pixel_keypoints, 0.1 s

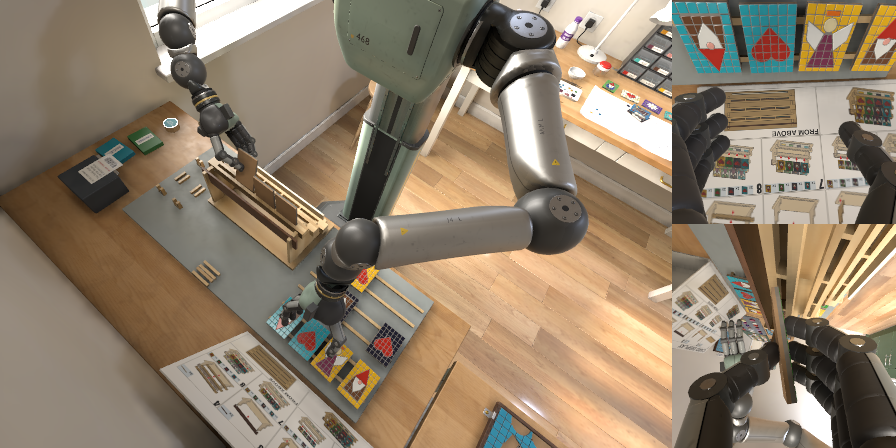R -233 -151 820, 45 85 28, 52 -50 70, 1, tips 0 -11 144, 23 8 146, 0 8 146, -23 8 146. L -52 230 703, -27 74 62, 74 57 -35, 95, tips 0 57 145, 23 -55 147, 0 -56 147, -23 -56 146. Base. Camera 1742, 11 -50 -86

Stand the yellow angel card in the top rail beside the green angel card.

R380341500404410503408406497t500525486i500486494m500487494r500486494 L489618507500690520454641504t500500500i500499500m500500500r500499500 B500500500
